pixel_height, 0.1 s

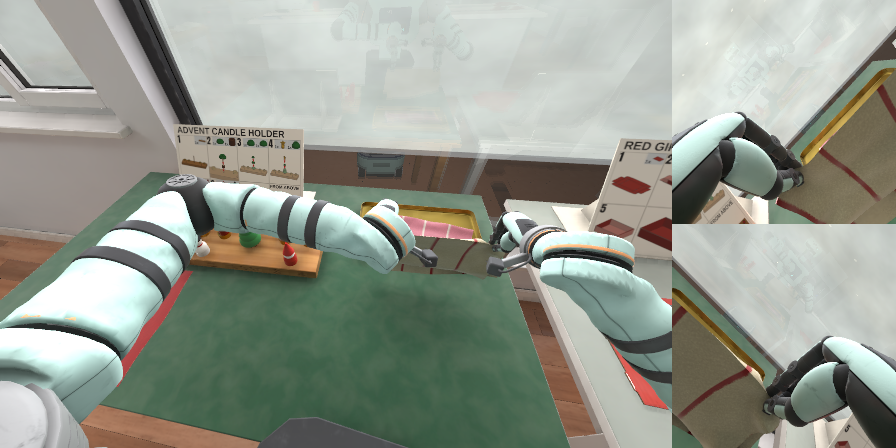R 304 395 319, 6 94 32, 19 -33 93, 0, tips 12 27 105, 18 38 104, 2 39 105. L 91 395 361, 6 94 32, -19 33 -93, 0, tips 13 -30 104, 18 -39 104, 6 -39 104. Base. Head 15 38. Camera 589, -3 72 69, 100 4 0

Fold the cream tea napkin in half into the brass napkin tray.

R489224196506500499500t504530487i497484491m503491495 L384213195506500498500t503474488i497516491m498506496 E501500
